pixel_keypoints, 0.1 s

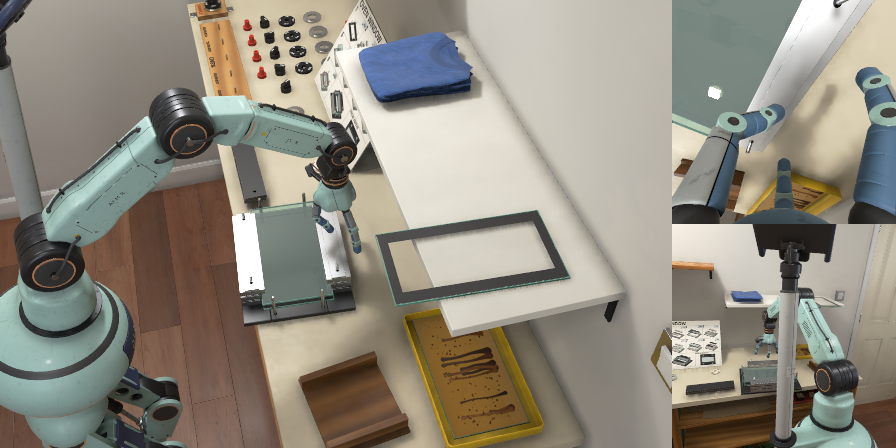R -4 7 1881, -1 69 73, 99 -11 12, 98, tips 0 -8 146, 70 41 146, -71 41 147. Base. Camera 1491, -3 -68 -73

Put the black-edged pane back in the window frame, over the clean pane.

R496443475470505478525493476t500500501i500500500m500500500
